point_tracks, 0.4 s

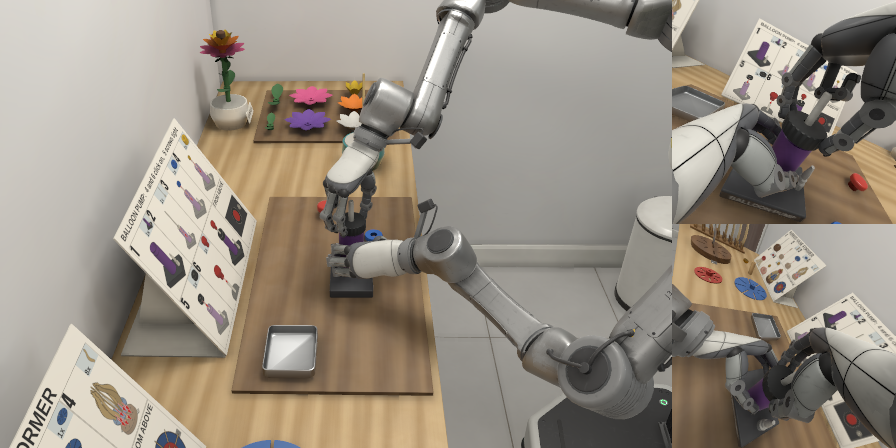R 30 -5 1318, 2 81 58, -73 41 -55, 49, tips 13 17 134, 26 82 135, 6 82 135, -11 47 60. L 29 49 1361, -31 -5 95, 93 -22 29, 38, tips 14 -22 134, 26 -75 135, 7 -79 135, -11 -78 131. Base. Camera 906, -2 -82 -58
0: (350.3, 166.1, 1.249)
1: (363.3, 213.0, 1.337)
2: (337.7, 227.6, 1.300)
3: (0.013, 0.017, 0.134)
4: (0.026, 0.082, 0.135)
5: (0.006, 0.082, 0.135)
6: (-0.011, 0.047, 0.060)
10: (371.7, 253.5, 1.247)
11: (363.2, 244.4, 1.370)
12: (336.0, 251.3, 1.352)
13: (0.014, -0.022, 0.134)
14: (0.026, -0.075, 0.135)
15: (0.007, -0.079, 0.135)
16: (-0.011, -0.078, 0.131)
base: (0.000, 0.000, 0.000)

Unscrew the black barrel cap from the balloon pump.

0: (349.2, 165.7, 1.250)
1: (355.5, 212.7, 1.339)
2: (343.2, 227.3, 1.299)
3: (0.013, 0.039, 0.130)
4: (0.024, 0.070, 0.133)
5: (0.006, 0.071, 0.132)
6: (-0.011, 0.046, 0.060)
10: (371.7, 256.4, 1.249)
11: (359.9, 248.0, 1.370)
12: (339.5, 253.2, 1.357)
13: (0.012, -0.056, 0.123)
14: (0.023, -0.056, 0.130)
15: (0.006, -0.066, 0.131)
16: (-0.011, -0.072, 0.130)
base: (0.000, 0.000, -0.001)
